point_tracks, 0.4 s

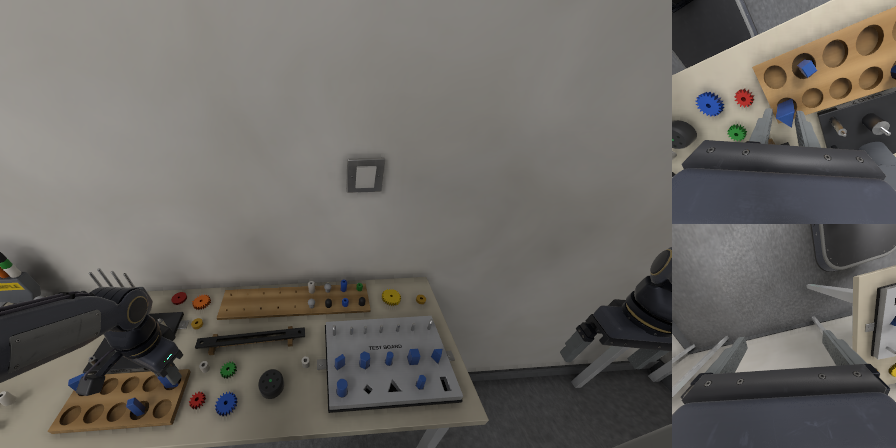R 496 248 510, 0 80 60, -99 -6 8, 110. L -356 315 579, 1 80 60, -93 -22 30, 33. Base. Camera 658, 0 -80 -60
0: (645.9, 318.3, 0.437)
1: (639.5, 359.9, 0.505)
2: (564.5, 352.8, 0.515)
10: (141.7, 341.9, 0.507)
11: (157.0, 367.7, 0.587)
12: (175.6, 377.3, 0.571)
base: (0.000, 0.000, 0.000)

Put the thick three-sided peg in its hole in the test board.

0: (646.1, 318.3, 0.437)
1: (639.6, 359.9, 0.505)
2: (564.7, 352.8, 0.515)
10: (143.8, 344.5, 0.512)
11: (164.3, 372.6, 0.587)
12: (171.3, 376.2, 0.581)
